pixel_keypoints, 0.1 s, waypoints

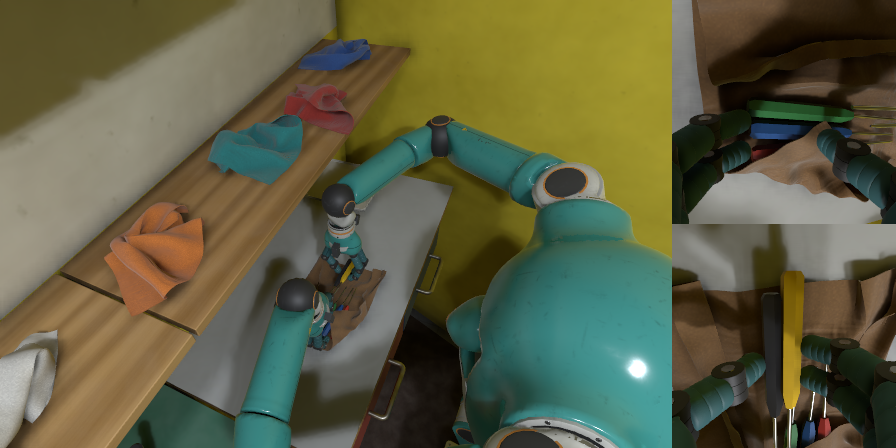R 24 117 1004, 8 71 70, 91 23 -34, 22, tips 0 -21 145, 12 18 146, -12 17 146. L -25 228 910, 18 42 89, 30 -89 35, 44, tips 0 31 146, 12 -30 147, -12 -30 146. Base. Camera 1659, -7 -70 -71

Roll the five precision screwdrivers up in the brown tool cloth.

R505519500504566497513571502t500505499i500497499m500497499 L476628504491628502484663504t500501500i500499500 B501500500
